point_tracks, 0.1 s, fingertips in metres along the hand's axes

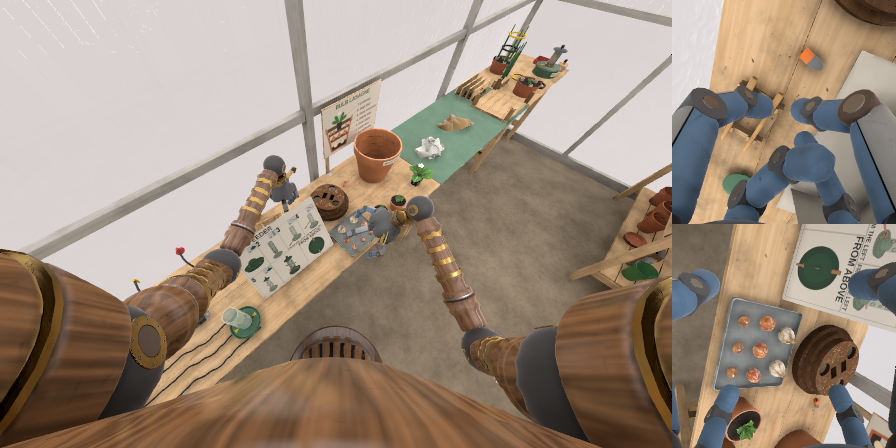R 113 44 921, -53 33 79, -23 -94 24, 150, tips 0 -85 179, 84 0 179, 0 85 179, -85 0 179. L -254 -104 1111, -7 42 91, 96 -23 18, 0, tips 0 22 179, 27 0 179, 0 26 114, -28 0 179. Base. Camera 1062, 0 -52 -85
0: (382.7, 224.3, 0.827)
1: (367.9, 253.9, 0.901)
2: (357.3, 214.4, 0.942)
3 thumb: (0.000, -0.085, 0.179)
4 index: (0.084, 0.000, 0.179)
5 middle: (0.000, 0.085, 0.179)
6 ring: (-0.085, 0.000, 0.179)
10: (280.1, 188.7, 1.002)
11: (285.8, 201.7, 1.112)
12: (281.7, 202.6, 1.109)
13 thumb: (0.000, 0.022, 0.179)
14 index: (0.027, 0.000, 0.179)
15 middle: (0.000, 0.026, 0.114)
16 ring: (-0.028, 0.000, 0.179)
base: (0.000, 0.000, 0.000)

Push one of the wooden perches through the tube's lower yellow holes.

0: (372.8, 229.7, 0.834)
1: (359.4, 256.8, 0.918)
2: (344.0, 218.4, 0.929)
4 index: (0.085, 0.000, 0.179)
5 middle: (0.000, 0.084, 0.179)
10: (277.6, 195.3, 1.035)
11: (283.5, 207.6, 1.145)
12: (279.8, 209.1, 1.140)
13 thumb: (0.000, 0.023, 0.179)
15 middle: (0.000, 0.026, 0.113)
